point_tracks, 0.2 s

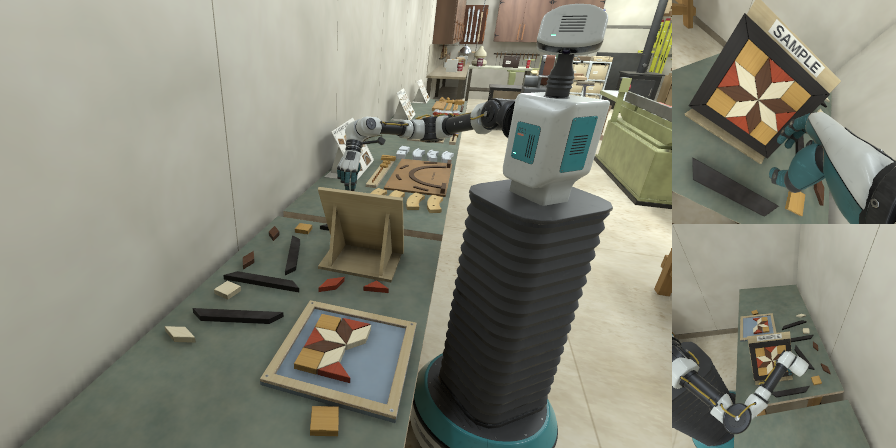R 61 -136 1515, -2 91 42, -27 40 -87, 38, tips 15 20 125, 24 73 126, 6 74 126, -10 40 66, -21 39 60. Base. Camera 745, 1 -90 -43
0: (352.3, 156.3, 1.464)
1: (353.0, 184.7, 1.540)
2: (349.3, 189.7, 1.489)
3: (0.015, 0.020, 0.125)
4: (0.024, 0.073, 0.126)
5: (0.006, 0.074, 0.126)
6: (-0.010, 0.040, 0.066)
7: (-0.021, 0.039, 0.060)
base: (0.000, 0.000, 0.000)

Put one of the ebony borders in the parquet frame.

0: (352.8, 167.5, 1.511)
1: (353.6, 194.4, 1.588)
2: (349.8, 199.6, 1.538)
4: (0.024, 0.072, 0.125)
5: (0.006, 0.073, 0.126)
7: (-0.021, 0.039, 0.059)
